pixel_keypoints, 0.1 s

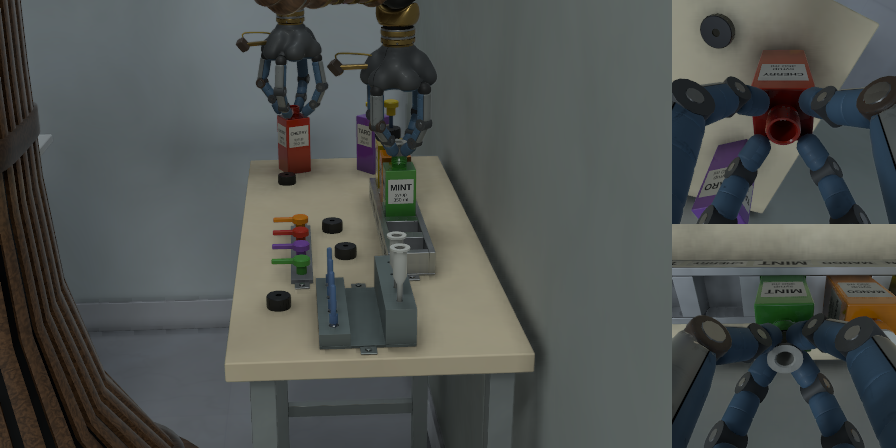R 112 -141 1841, 3 93 36, 67 -28 68, 14, tips 0 -16 178, 17 0 178, 0 17 178, -16 0 178. L -93 -252 2231, 1 94 34, -94 -10 32, 41, tips 0 30 179, 30 0 179, 0 -30 179, -30 0 179. Base. Camera 656, -1 -94 -34

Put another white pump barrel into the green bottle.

R562282499559383502566378497t500501500i499500500m500499500r501500500 L455242500444323500468326500t500500500i500500500m500500500r500500500 B500500500
